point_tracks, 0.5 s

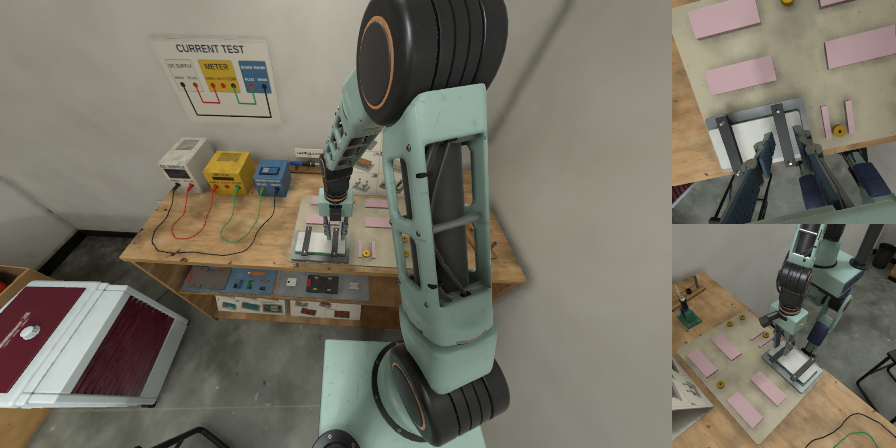R -1 33 754, 0 62 78, 100 2 -1, 34. Base. Camera 690, 0 -63 -78
0: (334.8, 209.0, 0.660)
1: (326.8, 232.7, 0.755)
2: (342.9, 233.0, 0.754)
base: (0.000, 0.000, 0.000)

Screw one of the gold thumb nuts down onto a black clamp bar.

0: (344.8, 184.5, 0.716)
1: (336.5, 211.4, 0.805)
2: (350.7, 208.2, 0.815)
